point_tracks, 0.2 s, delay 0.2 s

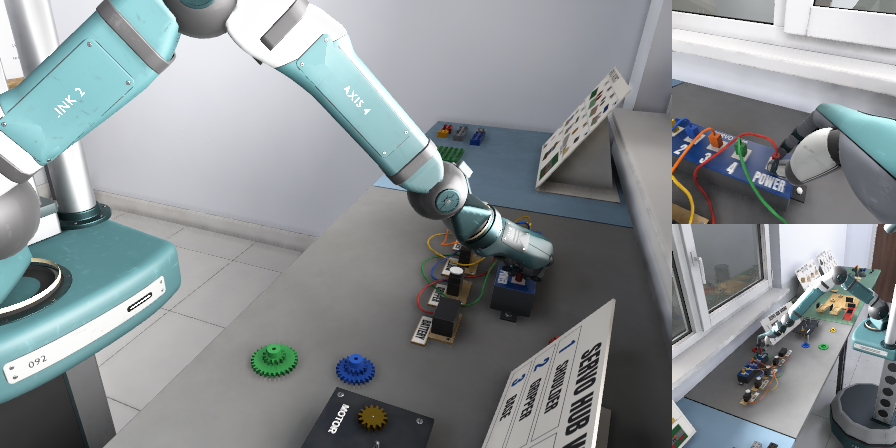R 286 76 744, 24 53 82, 90 20 -39, 0, tips 17 37 124, 16 57 125, 6 45 63. Base. Camera 452, 1 -90 -44
0: (525.7, 232.2, 0.646)
1: (512.5, 270.0, 0.748)
2: (526.0, 273.1, 0.740)
3: (0.017, 0.037, 0.124)
4: (0.016, 0.057, 0.125)
5: (0.006, 0.045, 0.063)
base: (0.000, 0.000, 0.000)

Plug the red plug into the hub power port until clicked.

0: (527.0, 229.1, 0.641)
1: (506.9, 266.4, 0.746)
2: (532.9, 272.3, 0.732)
3: (0.016, 0.018, 0.123)
4: (0.015, 0.076, 0.125)
5: (0.006, 0.043, 0.066)
